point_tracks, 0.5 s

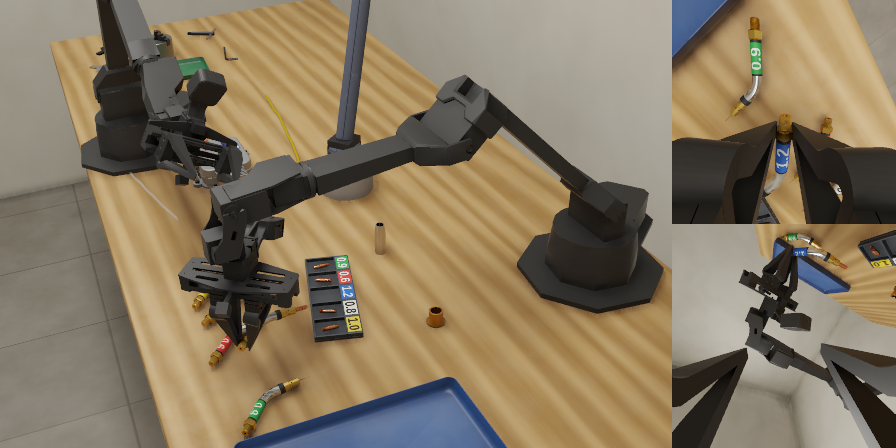R -172 -67 1204, 47 50 -73, 78 16 61, 66. L -118 151 1120, 5 85 53, -95 -13 29, 13. Camera 789, -5 -84 -53
0: (184.1, 139.1, 1.291)
1: (186.3, 169.2, 1.178)
2: (239.0, 181.1, 1.230)
10: (234.7, 262.7, 1.056)
11: (233.3, 335.8, 1.125)
12: (256.4, 340.1, 1.115)

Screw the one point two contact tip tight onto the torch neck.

0: (184.2, 139.2, 1.291)
1: (186.4, 169.3, 1.177)
2: (239.1, 181.2, 1.230)
10: (227.3, 300.0, 1.077)
11: (230.2, 370.0, 1.144)
12: (244.8, 374.7, 1.135)
